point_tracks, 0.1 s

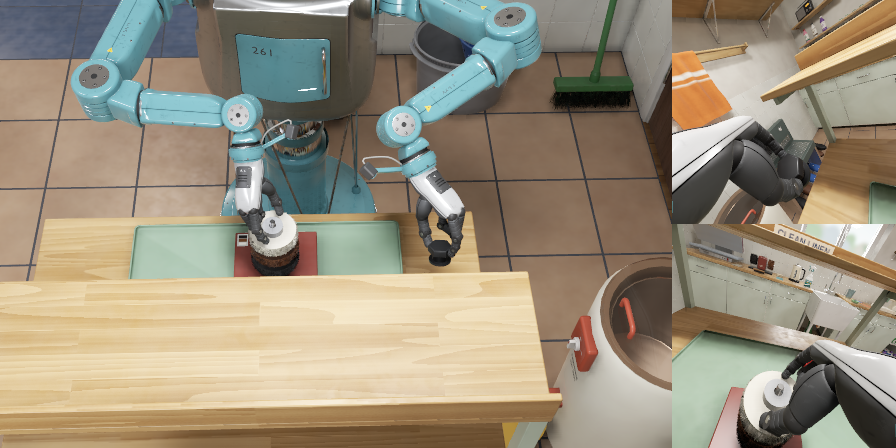R -124 1 1713, 36 64 68, -34 77 -54, 36, tips 15 11 124, 15 82 125, 6 43 71. L 183 38 1576, 3 85 52, -76 -32 57, 19, tips 15 -24 124, 15 -71 125, 6 -45 63. Base. Camera 1572, 1 -57 -82
0: (243.4, 181.7, 1.632)
1: (275.8, 212.2, 1.729)
2: (264.8, 234.8, 1.698)
3: (0.015, 0.011, 0.124)
4: (0.015, 0.082, 0.125)
5: (0.006, 0.043, 0.071)
10: (441.2, 185.3, 1.513)
11: (429.8, 241.1, 1.587)
12: (448.2, 248.6, 1.564)
13: (0.015, -0.024, 0.124)
14: (0.015, -0.071, 0.125)
15: (0.006, -0.045, 0.063)
base: (0.000, 0.000, 0.000)

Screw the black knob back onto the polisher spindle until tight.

0: (241.2, 176.6, 1.621)
1: (274.0, 207.5, 1.718)
2: (262.8, 230.3, 1.688)
5: (0.006, 0.043, 0.073)
10: (433.4, 183.6, 1.514)
11: (425.5, 240.3, 1.585)
12: (436.6, 245.0, 1.571)
13: (0.016, -0.045, 0.118)
14: (0.018, -0.050, 0.119)
